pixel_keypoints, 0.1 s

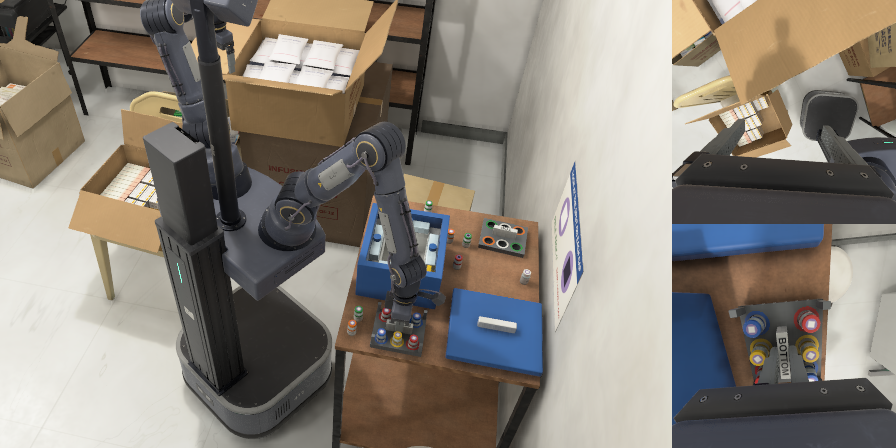R 169 265 1688, -2 70 72, -20 70 -68, 13. L -383 -537 2112, -2 70 72, 71 52 -48, 110. Base. Camera 1436, 2 -70 -72

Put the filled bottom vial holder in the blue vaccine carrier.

R569593485564630484564642487 L380208500 B500500500
